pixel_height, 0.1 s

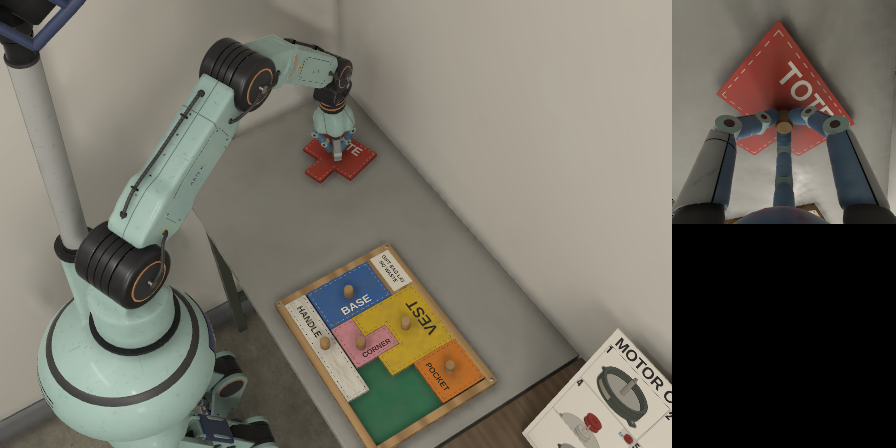R -62 1398 1211, 1 100 0, 92 0 -38, 13, tips 0 -15 145, 13 7 146, -12 7 146. Base. Camera 1425, -4 81 58, 100 4 0

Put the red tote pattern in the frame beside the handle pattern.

R335147031500500500506t500524485i469482475m532482474 B500500500
